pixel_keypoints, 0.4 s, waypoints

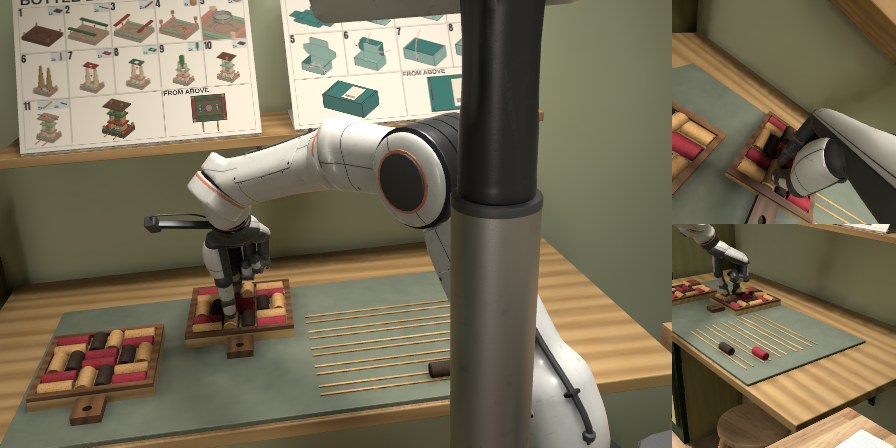R -187 139 1223, 5 93 36, -12 -36 93, 0, tips 22 50 177, 22 82 178, 9 62 106, -14 57 94, -31 56 84. Base. Camera 629, -6 -93 -36

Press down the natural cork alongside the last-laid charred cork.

R387528497394625497394617497t499501500i500502500m500500500r500500500l501500499 B500500500
